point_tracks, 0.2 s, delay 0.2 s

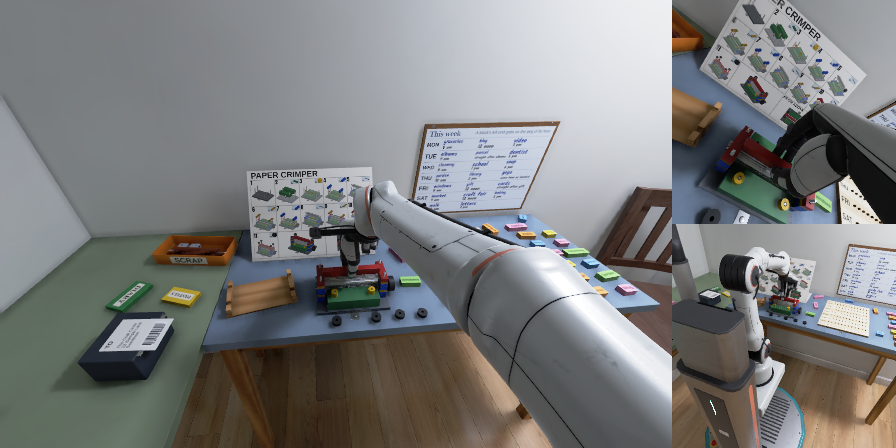R 41 116 696, 0 83 55, -9 -55 83, 14, tips 22 48 176, 34 83 178, 9 83 178, -14 61 79, -32 59 72. Base. Camera 577, 0 -84 -54
0: (351.6, 229.6, 0.630)
1: (351.0, 270.2, 0.682)
2: (349.2, 261.6, 0.710)
3: (0.022, 0.048, 0.176)
4: (0.034, 0.083, 0.178)
5: (0.009, 0.083, 0.178)
6: (-0.014, 0.061, 0.079)
7: (-0.032, 0.059, 0.072)
base: (0.000, 0.000, 0.000)

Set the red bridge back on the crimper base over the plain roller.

0: (351.9, 227.3, 0.627)
1: (351.4, 269.2, 0.676)
2: (349.2, 259.0, 0.710)
3: (0.022, 0.044, 0.176)
4: (0.034, 0.087, 0.177)
5: (0.009, 0.087, 0.177)
6: (-0.015, 0.061, 0.079)
7: (-0.031, 0.059, 0.072)
